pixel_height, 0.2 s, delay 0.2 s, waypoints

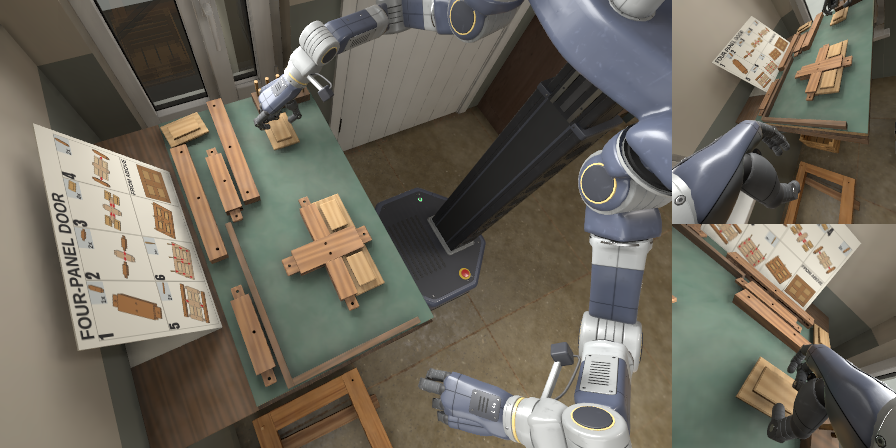R -86 776 603, 0 100 0, -90 0 -43, 30, tips 16 15 107, 16 78 107, 6 44 74, -10 40 66, -21 39 60. L 254 682 -22, 0 100 0, 94 0 -34, 46, tips 15 -16 124, 24 -77 125, 6 -77 125, -10 -40 66, -22 -39 60. Base. Camera 825, 7 92 39, 100 -8 0

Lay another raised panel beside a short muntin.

R278125047500500500499t499500499i500500500m500500500l500500500 L447389143500501501501t500500500i500500500m500500500r500500500l501500499 B500500500
